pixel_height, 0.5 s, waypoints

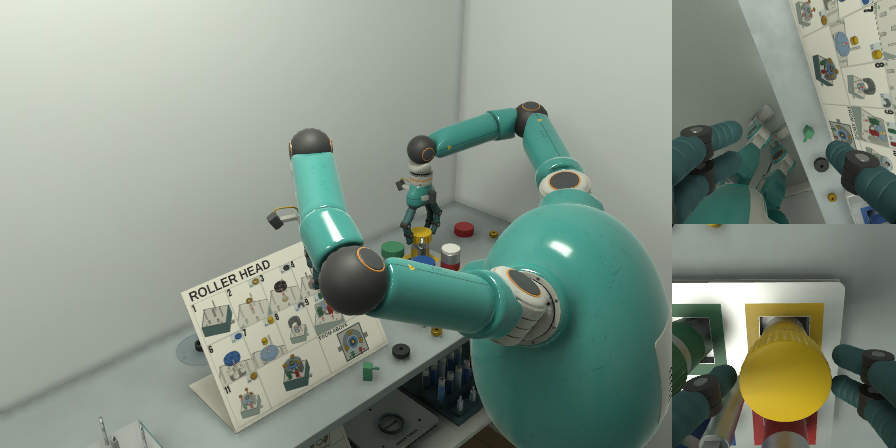R 191 843 1551, 1 100 1, 72 -1 69, 64, tips 0 -41 145, 12 40 146, -12 40 146. L -58 637 1043, -1 100 -1, -30 0 95, 56, tips 0 37 145, 12 -36 146, -12 -36 146. Base. Camera 979, -2 46 89, 100 4 0

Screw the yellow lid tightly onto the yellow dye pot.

R419232136500444500487t500506500i500495500m500495500 L316269341500500500501t500500500i500500500m500500500 B500500500
